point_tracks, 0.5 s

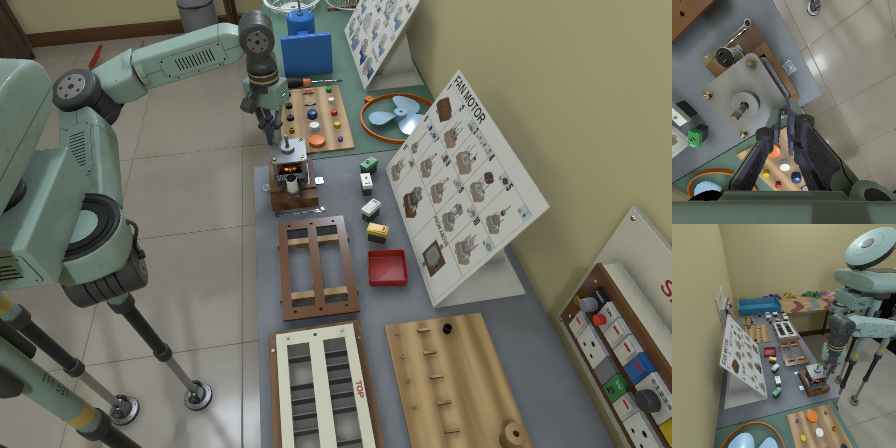R -148 -211 1043, 3 66 75, -90 -30 31, 7. Base. Camera 770, -4 -66 -75
0: (265.3, 89.9, 0.952)
1: (277.9, 136.0, 1.038)
2: (268.2, 133.3, 1.047)
base: (0.000, 0.000, 0.000)

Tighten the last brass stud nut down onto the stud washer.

0: (266.7, 90.4, 0.951)
1: (277.4, 139.1, 1.031)
2: (271.1, 131.3, 1.051)
